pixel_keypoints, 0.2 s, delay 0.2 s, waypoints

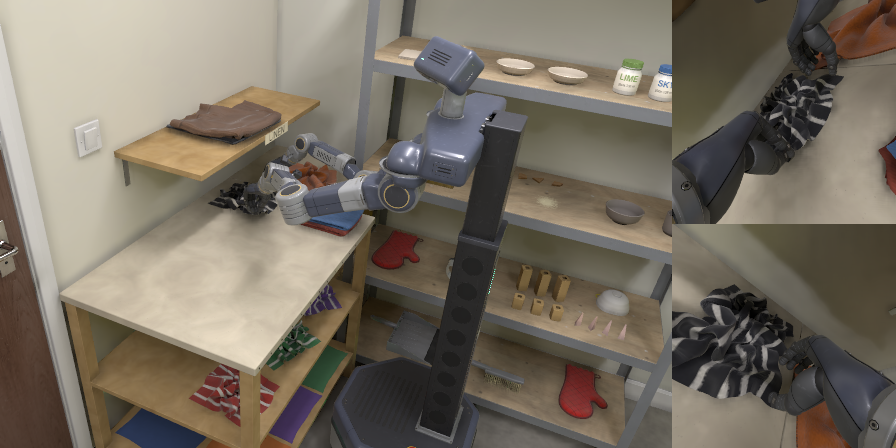R -236 -146 2178, -11 85 52, -88 -32 34, 45, tips 15 17 125, 21 77 126, 4 77 126, -13 77 122, -27 79 109. L -269 -54 2012, -12 81 57, 58 53 -63, 0, tips 12 -48 122, 21 -45 124, 2 -49 127, -12 -47 122, -28 -49 109. Base. Camera 1837, 7 -86 -50

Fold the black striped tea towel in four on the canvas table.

R440400501446447500430438501t500500500i500500500m500500500r500500501l500500500 L425433500t508471482i497518490m504512493r500499500l500500500 B500500500
